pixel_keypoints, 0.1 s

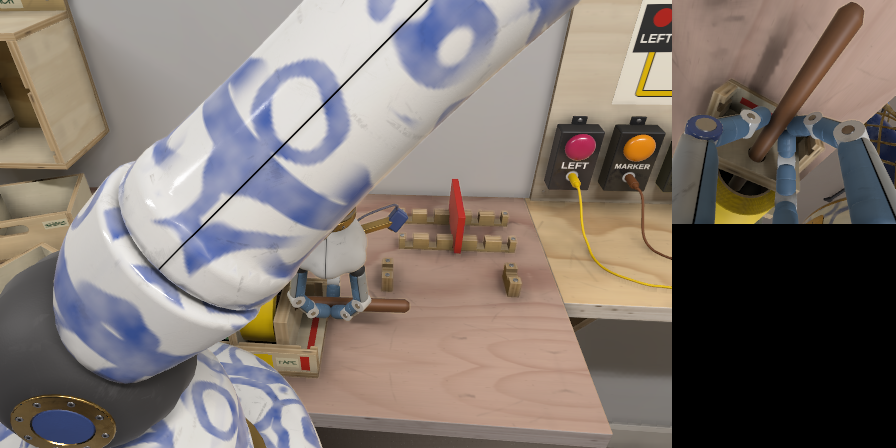R -6 107 646, 1 77 63, -10 63 -77, 13, tips 0 -23 145, 8 8 141, -8 8 141. Base. Camera 527, -4 -82 -58

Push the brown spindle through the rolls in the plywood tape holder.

R494514498500569549490675442t500463502i547524505m453524505 B500500500
